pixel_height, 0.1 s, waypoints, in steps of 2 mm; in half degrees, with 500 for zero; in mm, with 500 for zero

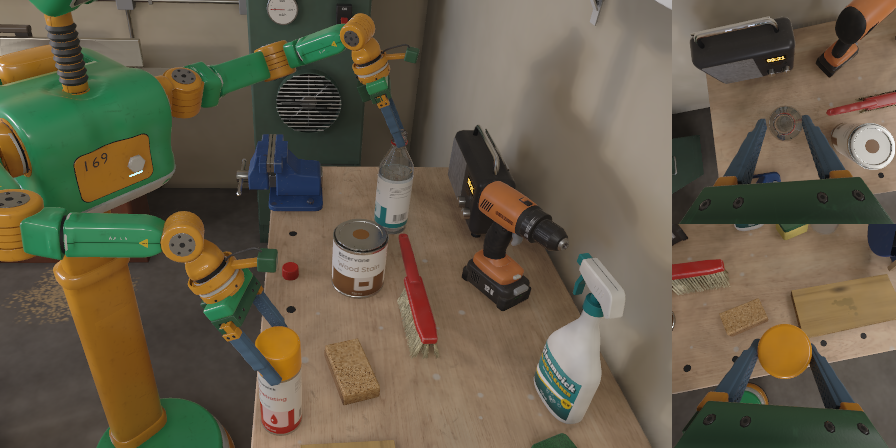R -59 638 544, 52 85 -11, -22 0 -98, 65. L 149 546 1062, 43 90 -2, -6 1 -100, 52. Camera 1665, 2 59 80, 100 -3 0

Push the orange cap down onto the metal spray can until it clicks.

R278361507501499501495 L399133559500500500500
